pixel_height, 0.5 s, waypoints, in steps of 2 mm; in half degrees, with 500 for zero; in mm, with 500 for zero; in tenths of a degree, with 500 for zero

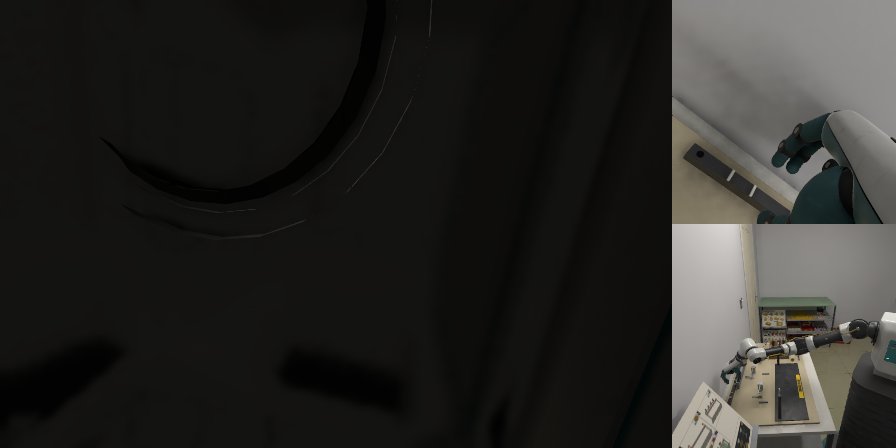R -363 248 753, 0 100 -1, -52 0 85, 41, tips 15 17 124, 24 72 126, 6 75 125, -10 40 66, -21 38 60. Base. Camera 1230, 3 24 97, 99 -14 0

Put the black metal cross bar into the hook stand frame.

R185249456501508500484t500510499i500494499m500490499r500500499l500501499 B500500501
